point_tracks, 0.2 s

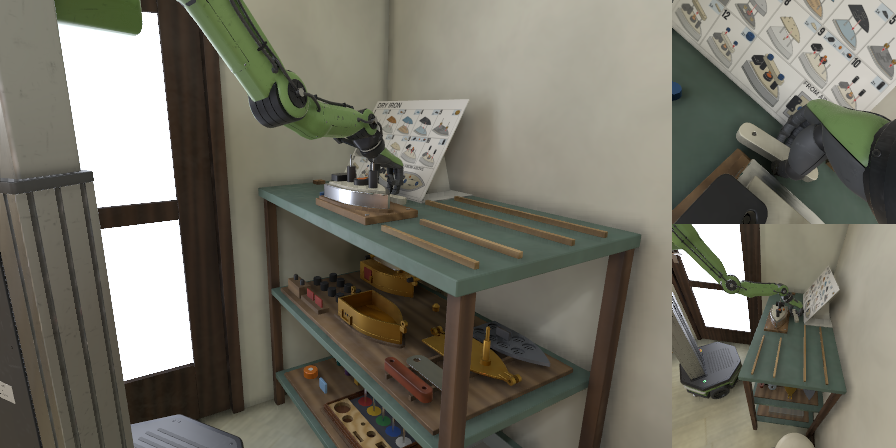R 134 -81 1195, 5 95 29, 75 -23 62, 26, tips 15 24 124, 24 66 125, 6 65 125, -10 40 66. Base. Camera 1050, -1 -97 -26
0: (383.7, 149.0, 1.159)
1: (378.5, 194.9, 1.180)
2: (390.2, 191.8, 1.209)
3: (0.015, 0.024, 0.124)
4: (0.024, 0.066, 0.125)
5: (0.006, 0.065, 0.125)
6: (-0.010, 0.040, 0.066)
base: (0.000, 0.000, 0.000)

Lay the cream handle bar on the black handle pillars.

0: (383.5, 149.1, 1.160)
1: (380.7, 194.4, 1.186)
2: (388.1, 192.4, 1.204)
3: (0.016, 0.039, 0.121)
4: (0.023, 0.061, 0.124)
5: (0.006, 0.061, 0.124)
6: (-0.010, 0.040, 0.063)
